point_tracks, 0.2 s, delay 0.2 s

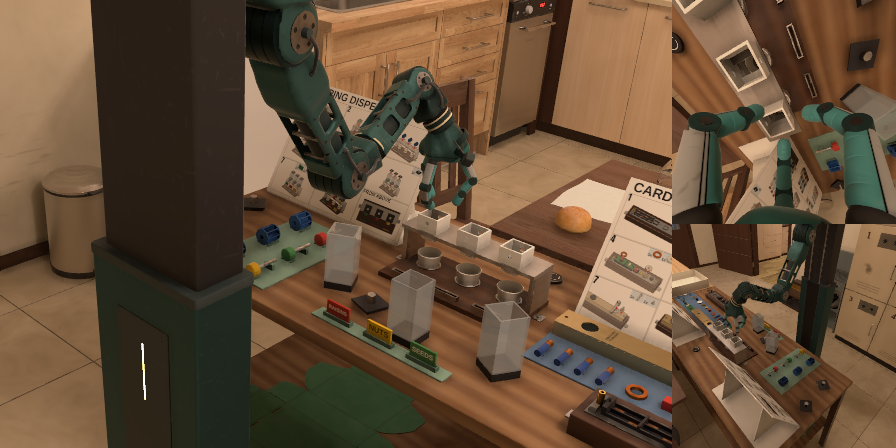R 210 -53 1747, -4 89 45, -99 -9 9, 50, tips 0 -35 151, 28 16 151, -28 16 151. Base. Camera 883, 6 -90 -43
0: (443.5, 141.9, 1.694)
1: (455.2, 198.5, 1.744)
2: (420.7, 195.6, 1.750)
3: (0.000, -0.035, 0.151)
4: (0.028, 0.016, 0.151)
5: (-0.028, 0.016, 0.151)
base: (0.000, 0.000, 0.000)

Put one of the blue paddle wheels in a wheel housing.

0: (386.9, 135.0, 1.732)
1: (401.6, 190.1, 1.786)
2: (363.2, 188.4, 1.784)
3: (0.000, -0.038, 0.153)
4: (0.033, 0.019, 0.153)
5: (-0.033, 0.019, 0.153)
